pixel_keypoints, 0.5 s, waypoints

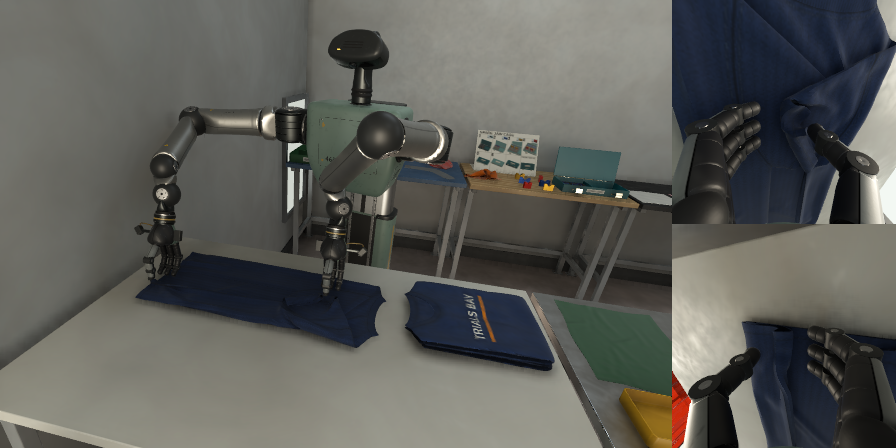R -525 143 1077, -12 99 6, 15 -4 99, 55, tips 0 -37 145, 23 35 147, 0 36 147, -23 35 146. L -21 183 1058, -13 99 9, -17 7 -98, 54, tips 0 37 145, 23 -35 147, 0 -35 147, -23 -35 146. Base. Camera 645, 6 -91 -41

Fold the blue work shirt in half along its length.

R326493473316557485334546493t500499500i500500500m500500500r500500500 L496514477489580484494567492t500501500i500500500m500499500r500500500 B500500500
